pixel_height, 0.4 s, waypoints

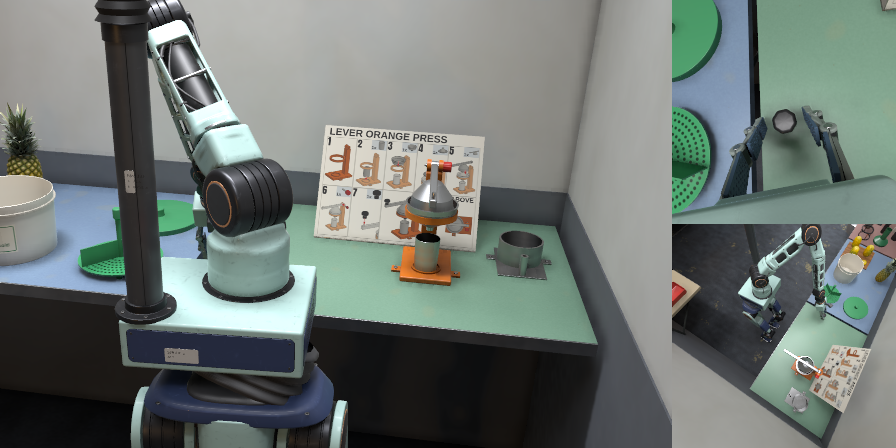R -247 737 1548, -1 89 46, 100 0 3, 64. Base. Camera 771, 1 39 92, 100 -4 0

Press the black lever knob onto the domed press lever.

R221249034500500500457 B500500500
